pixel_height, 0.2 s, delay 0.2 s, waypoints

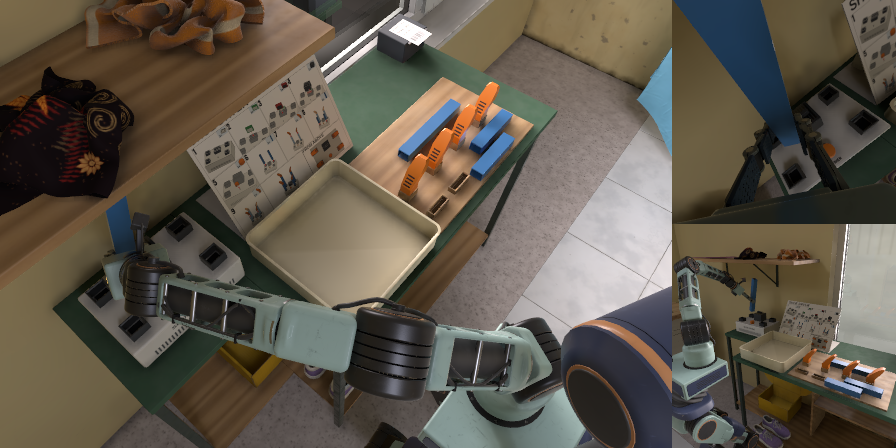R -393 831 469, -48 67 57, 86 22 46, 35. Base. Camera 1095, 0 84 54, 100 0 0

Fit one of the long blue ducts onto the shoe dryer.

R092263246514470488489 B500501500
